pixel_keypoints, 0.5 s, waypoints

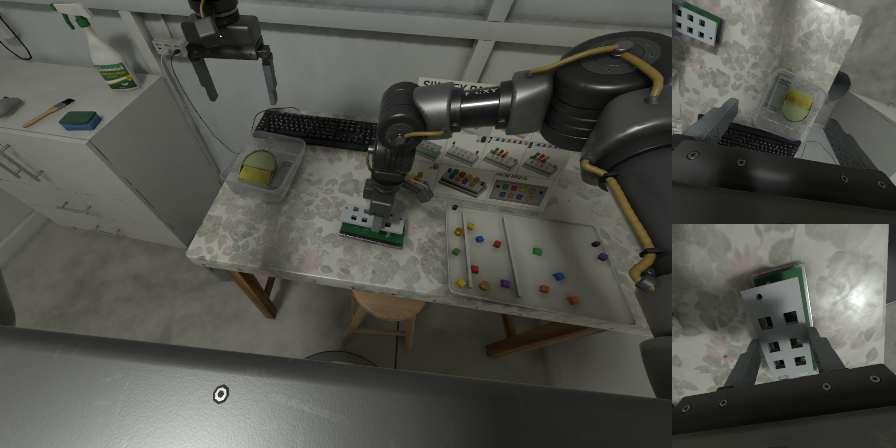R 108 -18 657, 0 56 83, -26 80 -54, 57. L -181 -250 500, 0 56 83, -100 -8 5, 110. Base. Camera 600, 0 -56 -83

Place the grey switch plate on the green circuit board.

R552446492546478490541509497 L383194499 B500500500
